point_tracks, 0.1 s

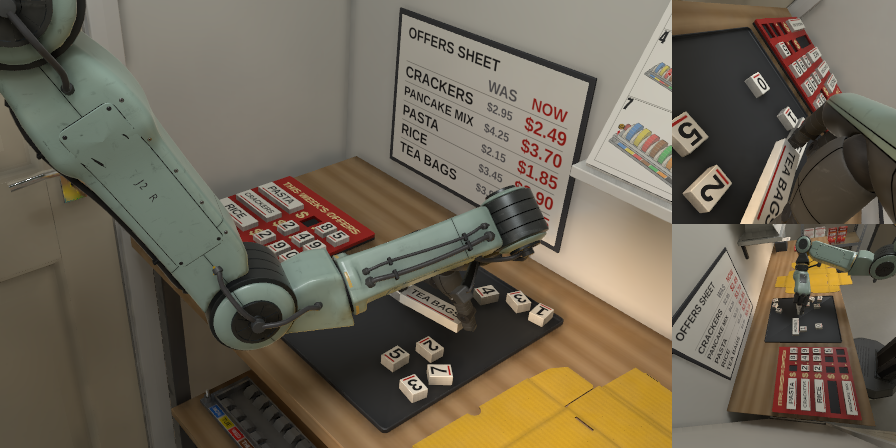R 151 120 1162, 15 70 70, -74 -39 55, 74, tips 20 -7 149, 19 120 150, 8 52 83, -13 49 74. Camera 775, 2 -85 -53
0: (428.5, 248.0, 1.079)
1: (458.7, 315.1, 1.137)
2: (409.3, 287.7, 1.188)
3: (0.020, -0.007, 0.149)
4: (0.019, 0.120, 0.150)
5: (0.008, 0.052, 0.083)
6: (-0.013, 0.049, 0.074)

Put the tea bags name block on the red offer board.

0: (397.1, 235.4, 1.103)
1: (424.3, 299.8, 1.164)
2: (385.2, 277.4, 1.208)
3: (0.020, -0.002, 0.150)
4: (0.019, 0.116, 0.152)
5: (0.008, 0.052, 0.084)
